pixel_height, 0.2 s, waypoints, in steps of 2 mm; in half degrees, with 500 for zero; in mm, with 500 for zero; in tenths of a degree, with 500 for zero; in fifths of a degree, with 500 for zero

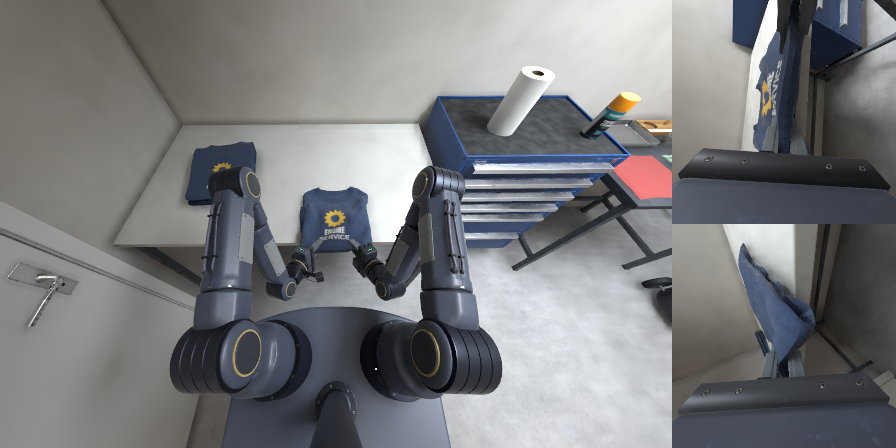R 60 738 383, -45 35 82, 0 92 -39, 10. L -61 737 383, 45 35 82, 0 92 -39, 10. Base. Head 0 57. Camera 1587, 0 84 54, 100 0 0

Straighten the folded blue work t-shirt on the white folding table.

R352240437492500500495 L318240437492500500495 B499500500
